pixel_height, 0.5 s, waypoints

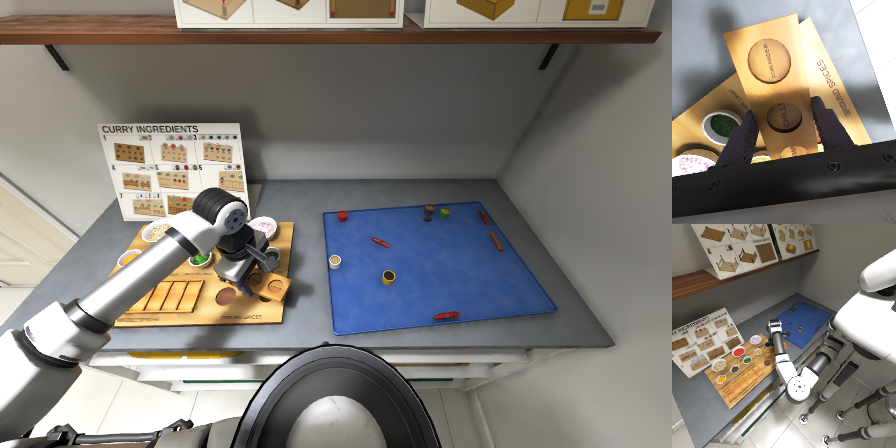R -188 505 281, 1 100 0, -33 0 -94, 55. Base. Head 0 48. Camera 595, 0 74 67, 100 0 0

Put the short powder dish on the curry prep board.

R241288056500459500492 B500500500 E499500
